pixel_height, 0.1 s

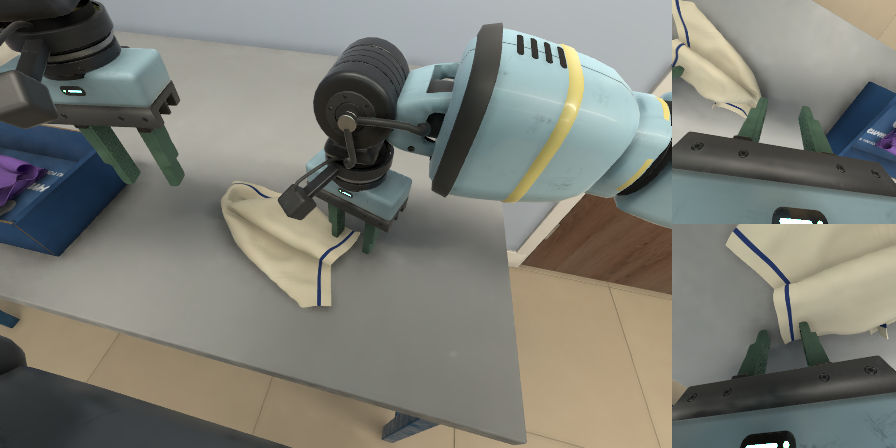R 24 349 253, 0 100 0, -83 0 56, 40. L -205 234 256, 0 100 0, -100 0 7, 42. Base. Head 14 52. Camera 366, 0 79 62, 100 0 0

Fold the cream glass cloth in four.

R352235015 B500500500
